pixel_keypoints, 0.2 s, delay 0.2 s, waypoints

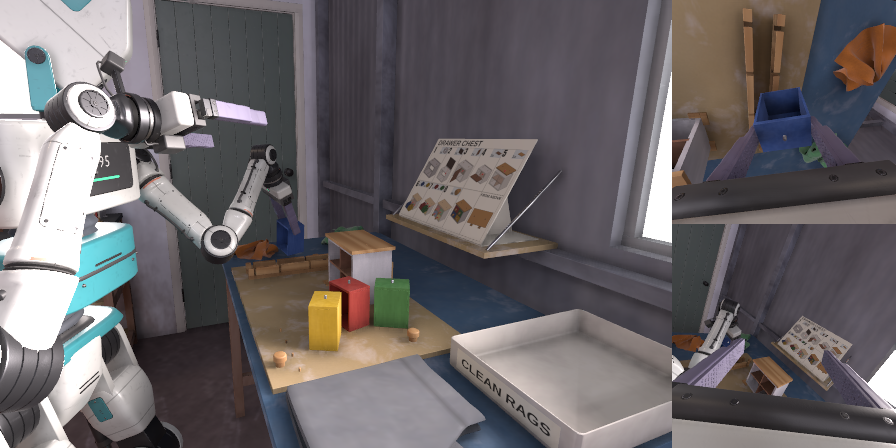R -191 -171 705, 50 -12 86, 84 -17 -52, 128. L -154 4 1266, 22 79 57, -57 -37 73, 80. Base. Camera 448, 0 -98 -22

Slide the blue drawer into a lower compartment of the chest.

R340350500 L438457492453489492454512492 B500500500
